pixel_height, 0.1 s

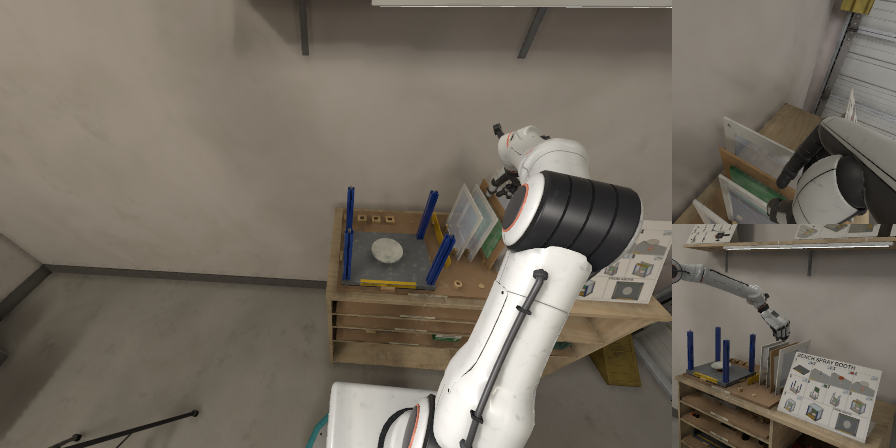R 560 525 697, -10 92 39, 99 7 8, 5, tips 21 47 177, 22 85 178, 9 62 105, -14 57 93, -30 56 84. Base. Camera 821, 0 70 72, 100 0 0

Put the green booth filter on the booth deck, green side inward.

R500193295497514498501t500500500i500501500m500500500r500500500l500500500
